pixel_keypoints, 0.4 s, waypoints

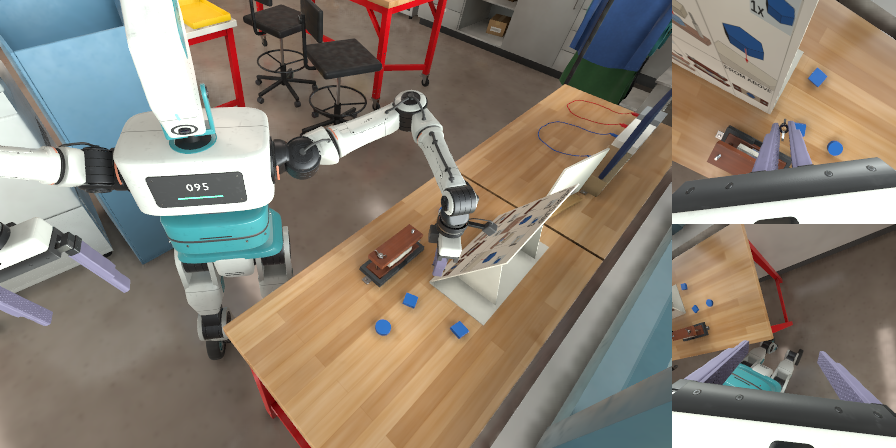R -422 126 604, 21 59 78, -92 39 -5, 128. L 278 121 989, 3 66 75, -16 74 -65, 16. Base. Camera 948, 4 -66 -75

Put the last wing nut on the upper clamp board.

R184557500 L597481567591524571588517558 B500500500
